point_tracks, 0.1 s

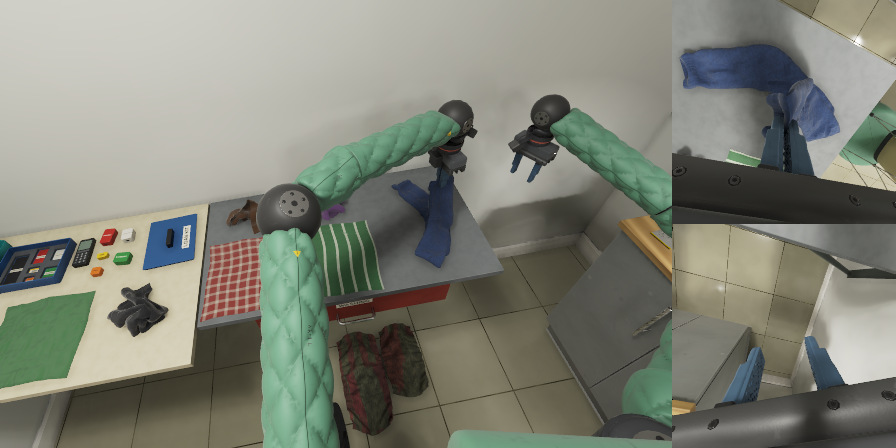R 572 -156 1051, 7 65 76, -60 -58 55, 47. L 307 -123 1001, 8 65 76, 36 69 -63, 4. Base. Camera 1645, -7 -65 -75
0: (536.5, 139.5, 0.960)
1: (531.8, 177.7, 1.033)
2: (512.2, 166.9, 1.070)
10: (447.4, 147.1, 0.910)
11: (442.7, 183.3, 0.993)
12: (438.2, 178.3, 1.008)
base: (0.000, 0.000, 0.000)

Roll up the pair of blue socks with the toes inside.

0: (536.5, 139.5, 0.961)
1: (531.8, 177.7, 1.033)
2: (512.2, 166.9, 1.070)
10: (447.2, 147.4, 0.914)
11: (442.1, 183.0, 0.998)
12: (438.2, 178.6, 1.011)
